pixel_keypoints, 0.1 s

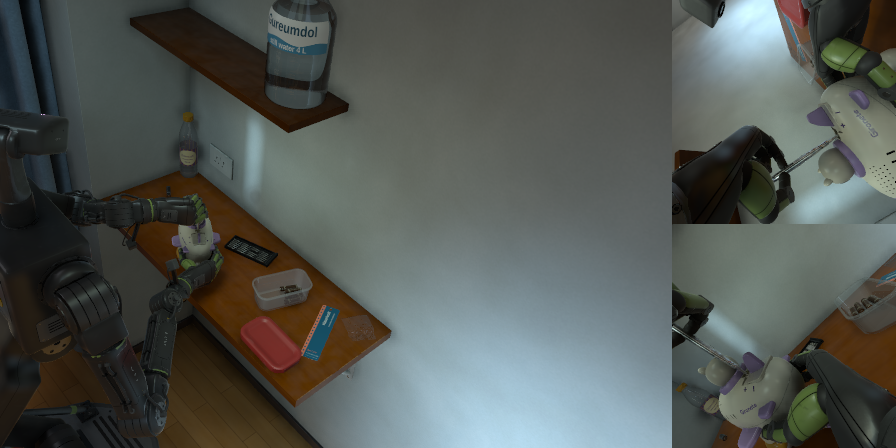R -388 76 1727, -31 -54 78, 94 -6 33, 73, tips 16 3 125, 21 92 126, 4 90 125, -12 85 121, -28 104 102. L -365 -57 1646, 38 -43 82, -90 -38 22, 0, tips 16 -34 107, 19 -52 107, 6 -46 62, -10 -43 56, -22 -42 51. Base. Camera 1271, 14 -77 -62

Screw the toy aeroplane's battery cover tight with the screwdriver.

R368577500348540502376537499t504554487i499463495m501480498r500500500l500501499 L330491508362467503367472501t506472481i507525473m500500499r500500500l500500500 B500500500
